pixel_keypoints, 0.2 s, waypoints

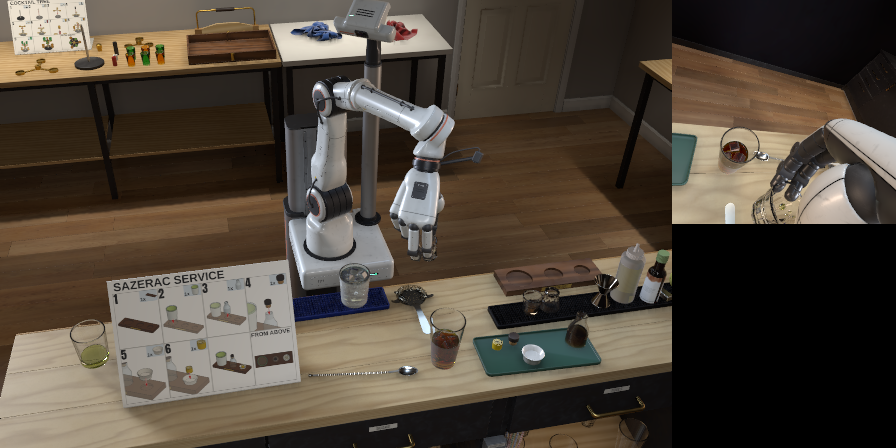R 223 52 1716, 11 70 71, -37 69 -62, 39, tips 22 34 176, 34 94 178, 8 94 178, -15 61 79, -31 60 72. Base. Camera 1305, 0 -82 -58

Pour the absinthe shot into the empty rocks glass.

R611481511612524508609543512t501515497i499493498m500493497r500501500l501499501 B500500500
